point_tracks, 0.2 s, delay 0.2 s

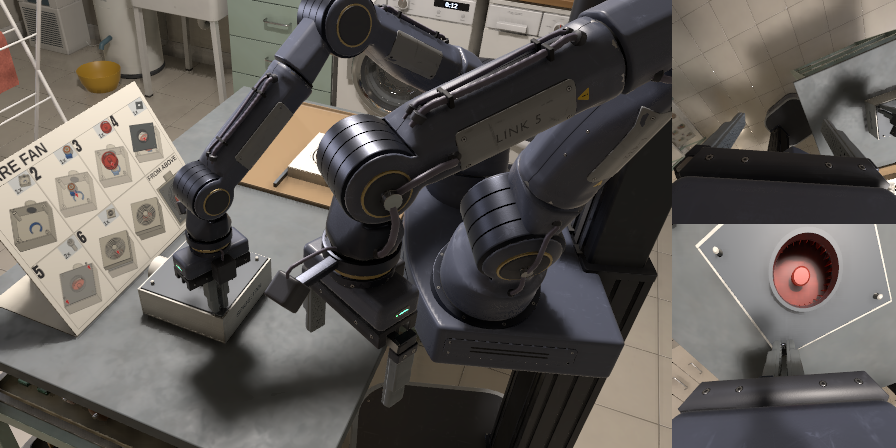R -196 129 1011, -2 79 61, 76 -38 53, 7. L 16 132 620, -4 79 61, -64 -49 59, 110. Base. Camera 805, 4 -79 -61
0: (209.7, 244.7, 0.938)
1: (209.9, 304.1, 1.004)
2: (223.8, 296.9, 1.018)
10: (358.6, 264.6, 0.547)
11: (311.8, 315.4, 0.659)
12: (395.4, 394.8, 0.582)
base: (0.000, 0.000, 0.000)

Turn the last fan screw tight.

0: (209.2, 243.2, 0.936)
1: (205.7, 304.9, 0.998)
2: (227.4, 293.5, 1.020)
10: (358.6, 264.5, 0.547)
11: (311.8, 315.5, 0.659)
12: (395.4, 394.8, 0.582)
